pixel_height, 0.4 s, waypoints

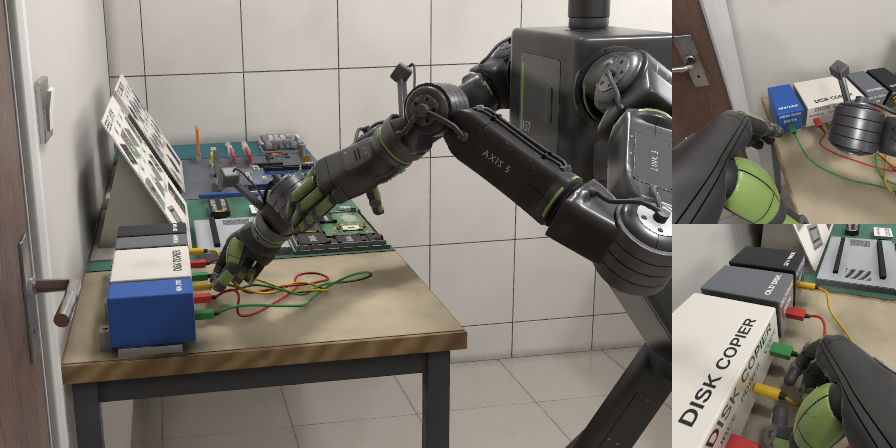R -207 480 1448, -56 81 -19, -19 10 98, 11, tips 18 29 107, 18 66 108, 6 43 74, -10 40 66, -21 39 59. L -5 313 1279, -11 82 56, 98 0 19, 96, tips 15 12 123, 21 -106 124, 4 -106 125, -13 -107 122, -28 -104 102. Base. Camera 515, -1 25 97, 100 2 0

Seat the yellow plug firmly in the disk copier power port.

R211290033500500500495t500505500i501495500m500500500r500500500l500500500 L336210202500500500500 B500500500
